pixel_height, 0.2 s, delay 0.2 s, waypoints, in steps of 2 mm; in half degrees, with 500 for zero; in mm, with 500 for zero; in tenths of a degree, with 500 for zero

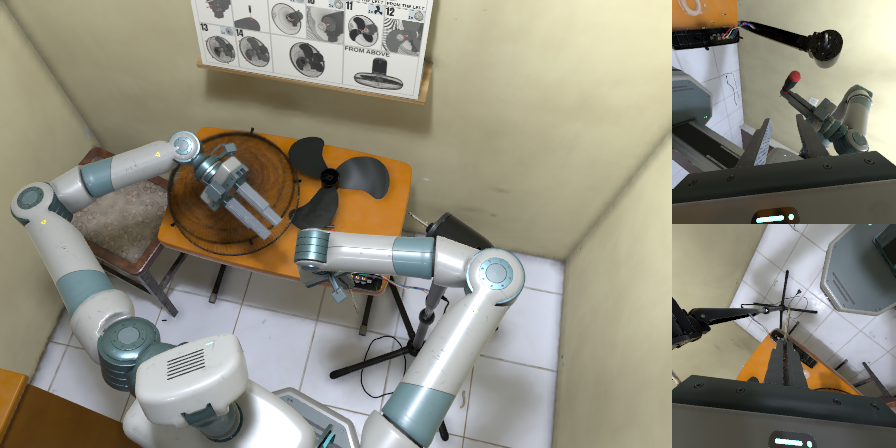R -14 1330 496, 23 97 10, -94 25 -24, 4. L -187 1249 602, 72 34 -61, 54 -82 19, 46. Base. Camera 2259, -3 90 44, 100 3 0

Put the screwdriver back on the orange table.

R357254436525656503496 L259219508499501500500 B500500500
